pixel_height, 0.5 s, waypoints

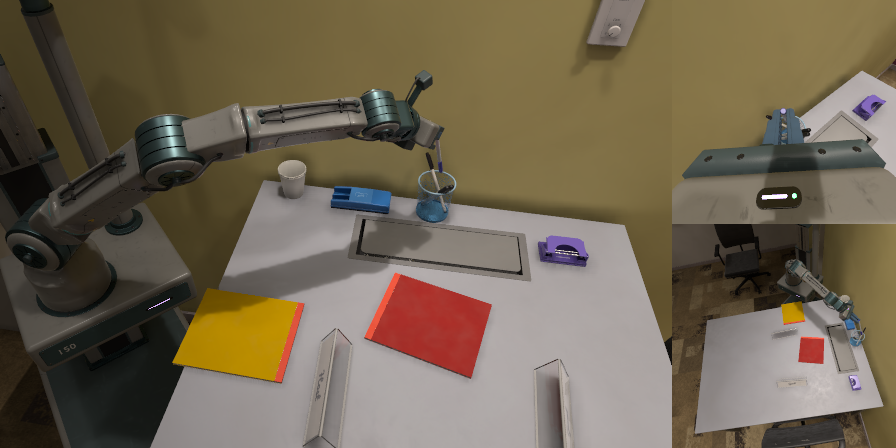R 204 610 897, 59 56 58, 70 1 -71, 7. Camera 861, 0 70 71, 100 0 0

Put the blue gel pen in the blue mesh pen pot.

R427139234482510521493
